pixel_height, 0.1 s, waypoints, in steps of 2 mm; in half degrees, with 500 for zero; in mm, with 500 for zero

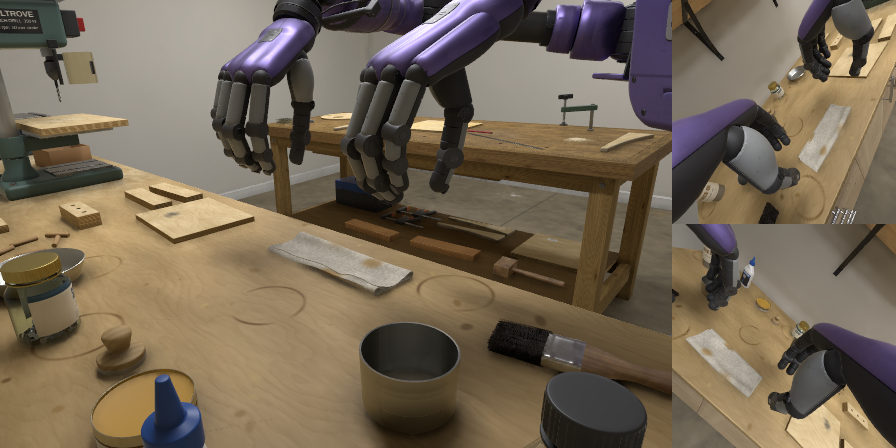R -107 153 804, -1 100 -1, -58 -1 -82, 60, tips 26 38 217, 37 125 219, 7 125 219, -22 126 213, -48 130 191. L 96 154 600, -2 100 1, 97 1 26, 60, tips 26 -39 218, 37 -125 219, 7 -125 219, -22 -126 213, -48 -129 191. Camera 1216, -1 34 94, 100 4 0

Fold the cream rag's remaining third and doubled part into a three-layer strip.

R281153532501499498499t500500500i500500500m500500500r500499500l500500500 L417177531499500499500t500500500i500500500m500500500r500499500l500500500
